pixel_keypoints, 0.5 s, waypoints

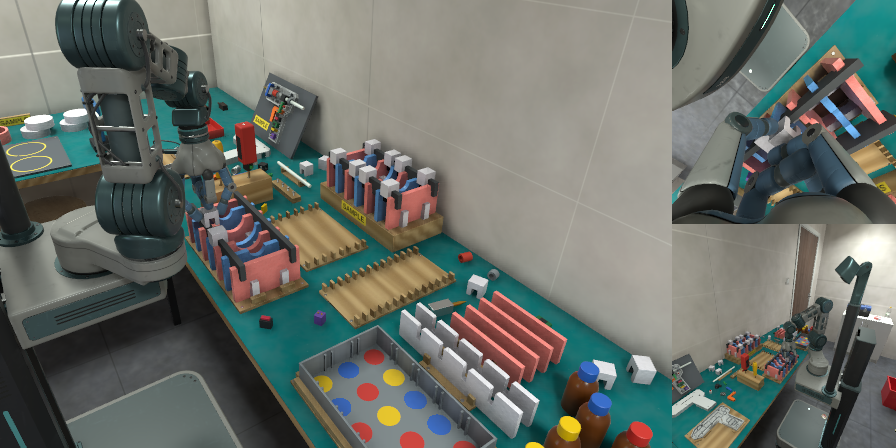R -280 -29 1089, 6 90 44, 84 -28 47, 31, tips 0 -23 158, -13 0 132, 0 27 158, 23 0 98. Base. Camera 699, 1 -85 -53

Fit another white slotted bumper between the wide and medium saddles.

R361412508362492510381484507t500500500i497500498m500499499r501500501 B500500500
